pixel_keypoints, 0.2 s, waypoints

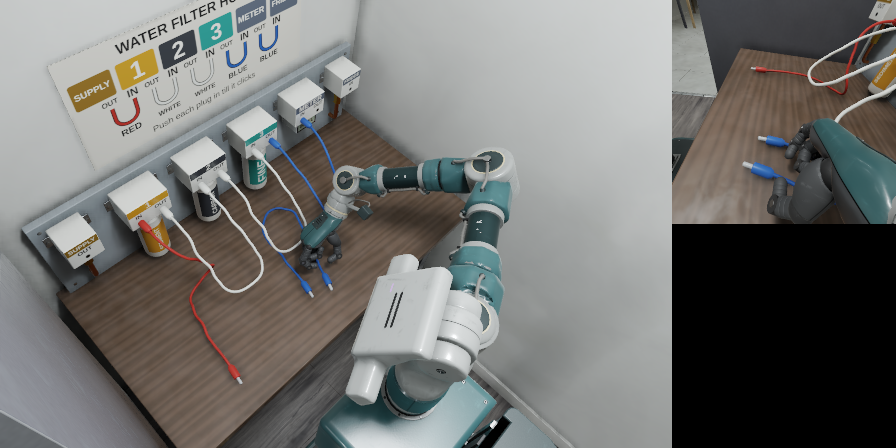R -32 103 1259, 10 84 54, -90 30 -30, 14, tips 17 26 106, 17 67 107, 6 43 74, -10 40 67, -21 39 60. Base. Camera 1916, 9 -55 -83

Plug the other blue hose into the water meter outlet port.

R481515503495571504480579503t500500500i500499500m500500500r500500500l500500500 B500500500
